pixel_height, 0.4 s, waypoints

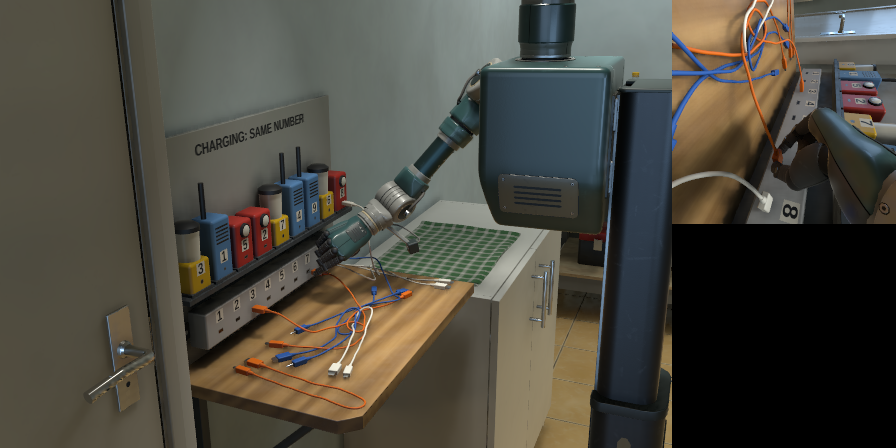R -52 559 1491, -68 67 29, -43 -4 -90, 5, tips 15 32 124, 16 60 125, 7 44 64, -10 42 57, -22 41 52. Base. Camera 625, -1 29 96, 100 3 0

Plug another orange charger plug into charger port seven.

R318268066500500500495t500505499i501494498m500500499r500500500l500500500 B500500500
